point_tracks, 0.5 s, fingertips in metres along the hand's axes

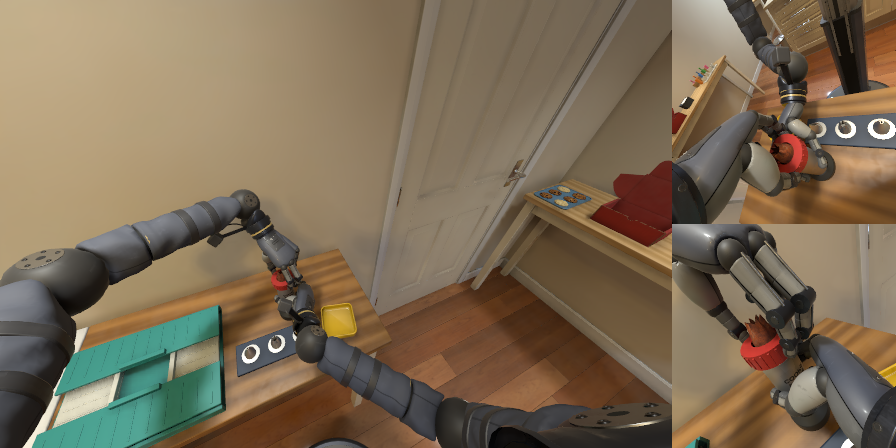R -160 203 671, -77 9 63, 46 -61 65, 24, tips 15 25 123, 23 62 124, 4 66 125, -10 44 55, -22 42 51. L -146 148 616, -1 76 65, -83 -37 42, 51, tips 15 -14 124, 24 -81 125, 6 -80 125, -10 -41 57, -22 -41 52. Base. Camera 1562, 0 -76 -65
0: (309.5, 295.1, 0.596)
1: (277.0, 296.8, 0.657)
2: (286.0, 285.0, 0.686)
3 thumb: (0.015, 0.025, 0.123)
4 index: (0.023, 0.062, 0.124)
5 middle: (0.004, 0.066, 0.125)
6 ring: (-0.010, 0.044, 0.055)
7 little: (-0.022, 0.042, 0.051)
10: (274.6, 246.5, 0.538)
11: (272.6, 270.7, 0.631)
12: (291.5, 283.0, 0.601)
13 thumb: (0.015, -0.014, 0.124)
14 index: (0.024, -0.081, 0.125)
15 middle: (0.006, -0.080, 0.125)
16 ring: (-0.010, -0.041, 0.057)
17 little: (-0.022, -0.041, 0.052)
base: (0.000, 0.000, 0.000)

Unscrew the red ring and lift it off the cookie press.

0: (309.5, 295.1, 0.596)
1: (278.7, 294.8, 0.662)
2: (284.6, 287.1, 0.681)
3 thumb: (0.015, 0.062, 0.108)
4 index: (0.022, 0.051, 0.121)
5 middle: (0.005, 0.044, 0.112)
6 ring: (-0.010, 0.043, 0.055)
10: (273.4, 246.1, 0.538)
11: (270.7, 279.5, 0.608)
12: (291.1, 273.2, 0.624)
13 thumb: (0.020, -0.057, 0.110)
14 index: (0.021, -0.058, 0.121)
15 middle: (0.006, -0.058, 0.119)
17 little: (-0.021, -0.041, 0.052)
